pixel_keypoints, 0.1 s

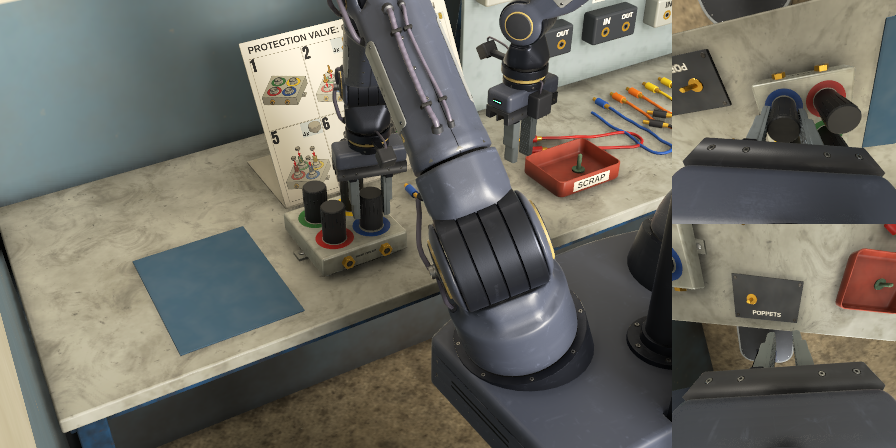R 292 -118 1374, 6 82 57, 79 -39 47, 24. L 57 -26 1399, 5 82 57, -98 15 -13, 38. Base. Camera 860, -5 -82 -57

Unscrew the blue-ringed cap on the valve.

R685287500 L531377501529477500538469502 B500500500
